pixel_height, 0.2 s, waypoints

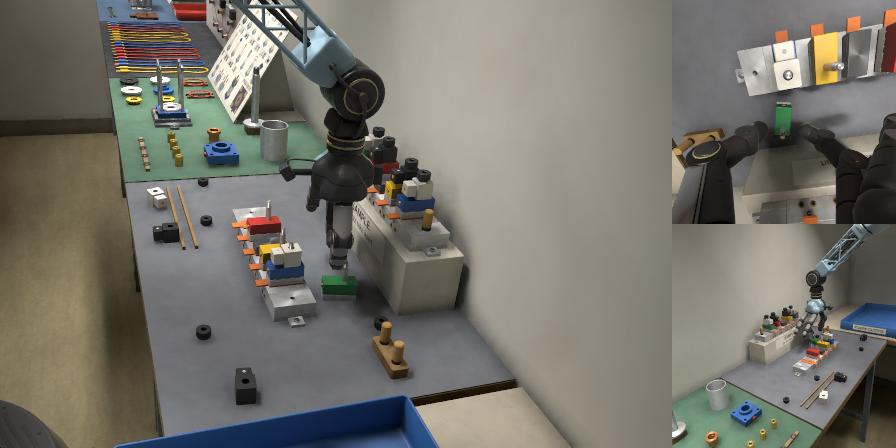R 49 578 999, 0 100 0, -11 0 99, 42, tips 0 -34 176, 30 125 157, 0 32 178, -30 124 157. Camera 681, 4 47 88, 100 -9 0

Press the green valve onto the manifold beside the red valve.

R333249093500501500482t500510500i500500500m500490500r500500500
